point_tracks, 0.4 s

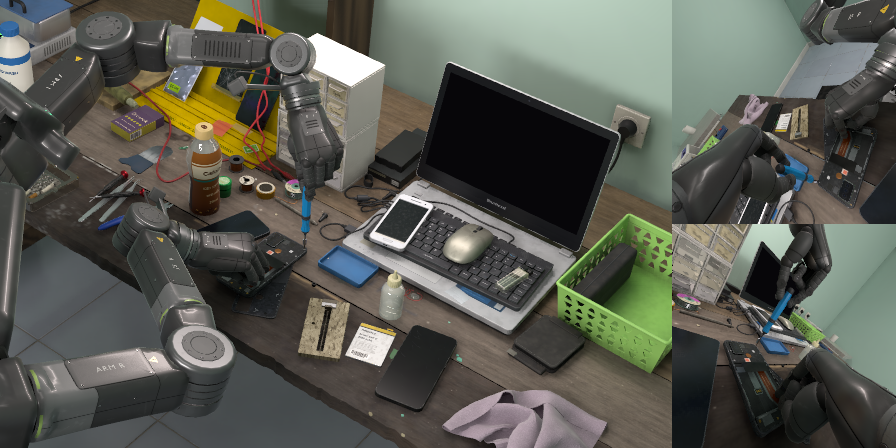R -139 90 1849, 34 64 69, 93 -35 -13, 0, tips 21 44 80, 18 48 125, 6 44 75, -10 40 66, -22 39 60. L -48 -56 1848, -1 78 62, -36 -58 73, 3, tips 15 -34 124, 16 -58 126, 7 -45 62, -10 -43 56, -22 -42 51. Camera 1264, 7 -77 -63
0: (221.3, 231.5, 1.766)
1: (245.2, 279.5, 1.850)
2: (256.4, 275.3, 1.848)
3: (0.021, 0.044, 0.080)
4: (0.018, 0.048, 0.125)
5: (0.006, 0.044, 0.075)
6: (-0.010, 0.040, 0.066)
7: (-0.022, 0.039, 0.060)
10: (305.7, 128.3, 1.774)
11: (303.7, 185.3, 1.857)
12: (308.5, 193.1, 1.840)
13: (0.015, -0.034, 0.124)
14: (0.016, -0.058, 0.126)
15: (0.007, -0.045, 0.062)
16: (-0.010, -0.043, 0.056)
17: (-0.022, -0.042, 0.051)

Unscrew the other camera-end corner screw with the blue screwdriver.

0: (221.8, 231.7, 1.765)
1: (245.7, 279.8, 1.850)
2: (256.9, 275.6, 1.847)
4: (0.018, 0.047, 0.125)
10: (306.0, 132.0, 1.769)
11: (301.6, 189.4, 1.851)
12: (312.3, 192.8, 1.844)
13: (0.017, -0.048, 0.120)
14: (0.018, -0.044, 0.120)
15: (0.006, -0.045, 0.063)
16: (-0.011, -0.044, 0.055)
